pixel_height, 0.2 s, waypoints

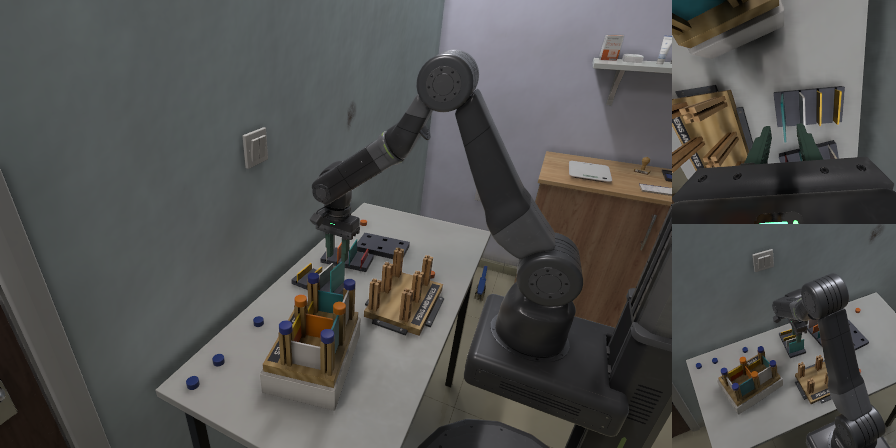R 8 620 975, 0 100 0, -85 0 53, 36. Base. Camera 747, 0 47 88, 100 -1 0

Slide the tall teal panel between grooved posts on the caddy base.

R336256118500500500484 B500500500
